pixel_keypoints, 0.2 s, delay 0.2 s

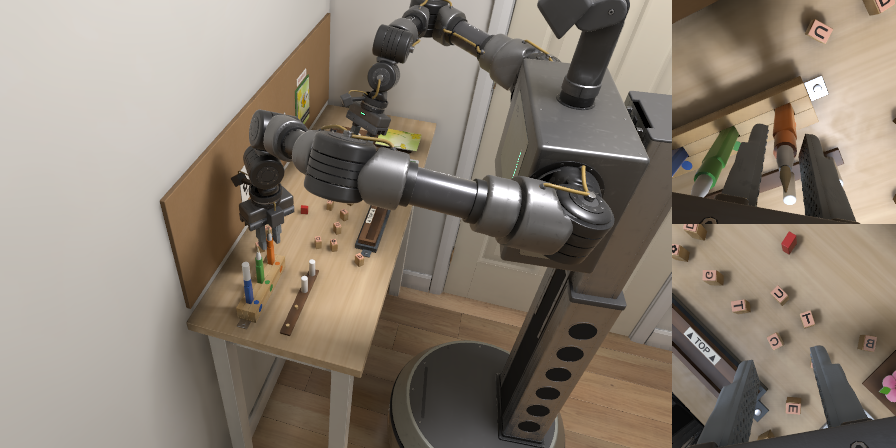R 53 -191 1377, -32 84 43, -64 -53 56, 40. L -151 38 1181, -3 75 67, 80 -38 46, 25. Base. Camera 923, 3 -75 -66

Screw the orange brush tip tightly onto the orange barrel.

R534328500 L431462500434512506432533495 B500500500
